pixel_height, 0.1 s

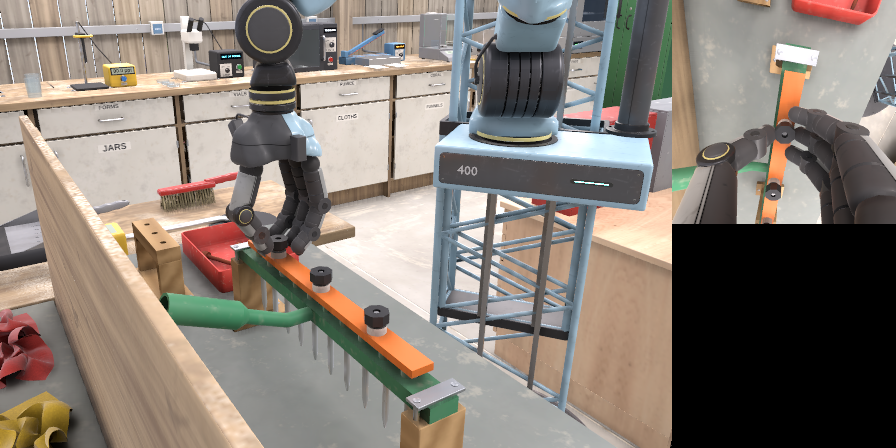R -84 317 778, 0 100 0, 79 1 61, 22, tips 0 -22 176, 30 14 176, 0 23 179, -30 13 176. Camera 495, 0 36 93, 100 1 0

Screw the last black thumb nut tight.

R278235178500495500499t500499500i500501501m500501500r500500500
